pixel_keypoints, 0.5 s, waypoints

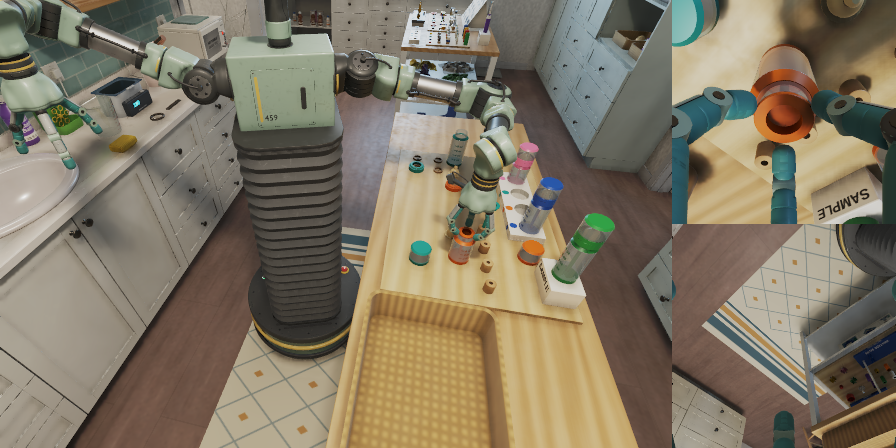R -578 -166 751, 1 73 68, 99 -8 8, 142, tips 0 -82 147, 71 41 147, -71 41 147. L 351 15 944, 0 73 68, 40 -62 67, 42, tips 0 29 146, 25 -14 146, -25 -15 146. Base. Camera 780, 0 -73 -68

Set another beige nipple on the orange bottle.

R195298500 L637425544628467542623490538t500504500i504497500m496497500 B500500500
